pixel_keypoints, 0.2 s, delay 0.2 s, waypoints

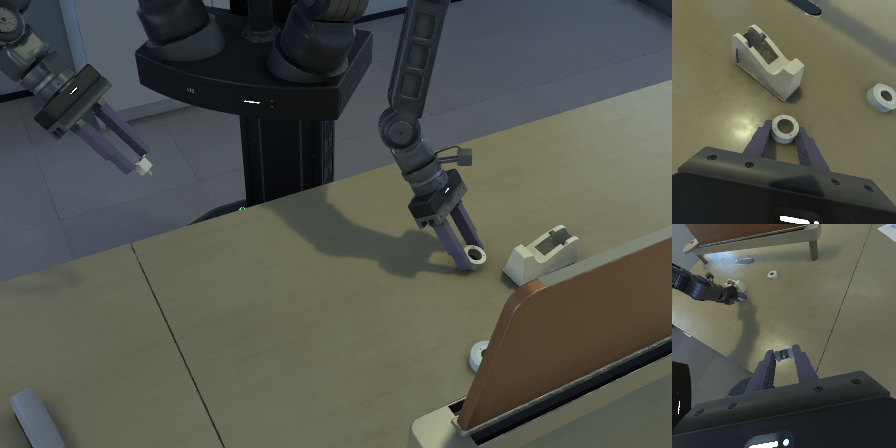R -316 -105 1177, 67 67 34, -42 71 -57, 30. L 236 53 1335, 50 82 29, -53 55 -65, 41. Camera 920, 1 -76 -65

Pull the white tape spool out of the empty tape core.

R238317500302393493295406507 L600461500622563497639526505
